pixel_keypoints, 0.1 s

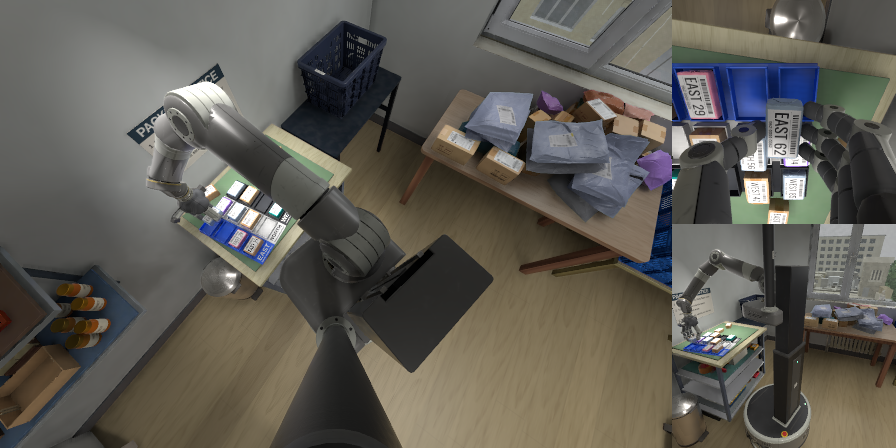R -539 -40 965, 0 36 93, -87 -46 18, 42, tips 0 -34 176, 30 31 178, 0 31 179, -30 31 178. Base. Camera 984, 0 -36 -93

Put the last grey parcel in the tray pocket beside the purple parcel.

R351472503373494505364487501t500504499i500498500m500497499r500498500
